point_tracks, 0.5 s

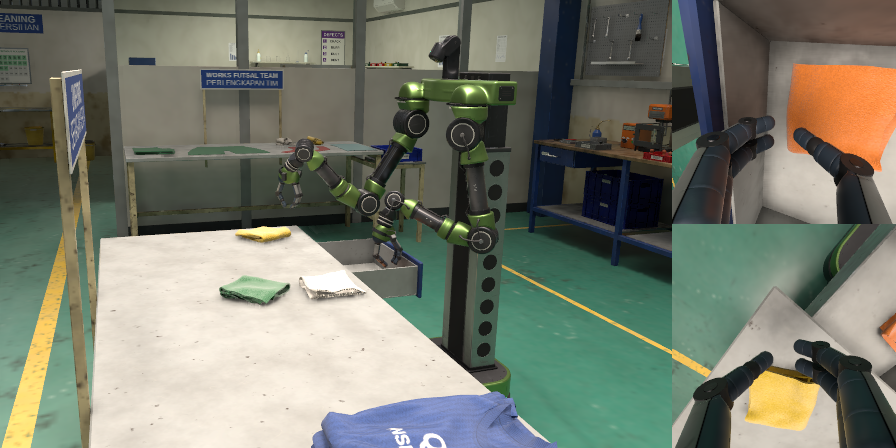R -191 -80 2598, -2 97 23, 90 11 -43, 22, tips 0 -20 146, 12 19 147, -12 19 146. L 203 142 2423, 22 93 31, -92 30 -25, 20, tips 0 19 145, 12 -18 146, -12 -18 146. Base. Camera 1441, 1 -97 -23
0: (287.8, 173.8, 2.570)
1: (283.4, 202.6, 2.607)
2: (292.4, 203.7, 2.589)
3: (0.000, -0.020, 0.146)
4: (0.012, 0.019, 0.147)
5: (-0.012, 0.019, 0.146)
10: (382.4, 231.4, 2.385)
11: (383.9, 262.3, 2.417)
12: (393.3, 259.0, 2.428)
13: (0.000, 0.019, 0.145)
14: (0.012, -0.018, 0.146)
15: (-0.012, -0.018, 0.146)
base: (0.000, 0.000, 0.000)

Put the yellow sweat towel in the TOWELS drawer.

0: (287.9, 173.8, 2.570)
1: (283.4, 202.6, 2.607)
2: (292.5, 203.7, 2.588)
3: (0.000, -0.021, 0.146)
5: (-0.012, 0.020, 0.146)
10: (382.3, 219.8, 2.368)
11: (380.7, 251.5, 2.396)
12: (390.2, 249.2, 2.409)
